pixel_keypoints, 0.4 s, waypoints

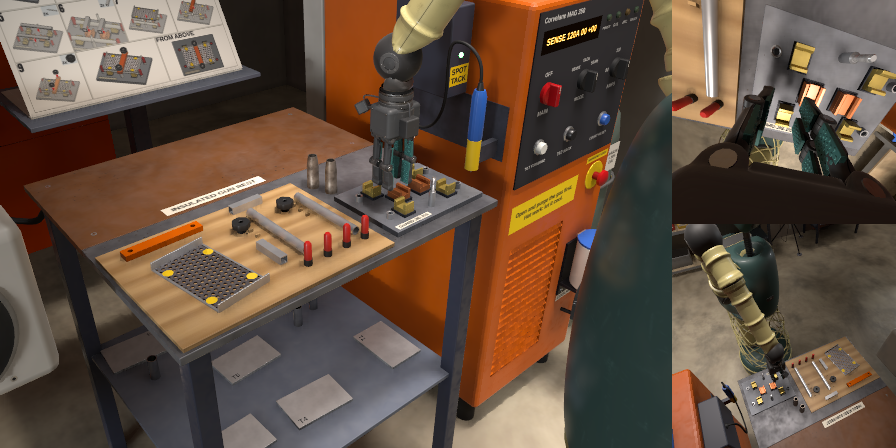R 110 -97 1244, 0 86 51, 79 -32 53, 36. Camera 646, -1 -86 -52

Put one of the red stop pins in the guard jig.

R530374420516471425541459424
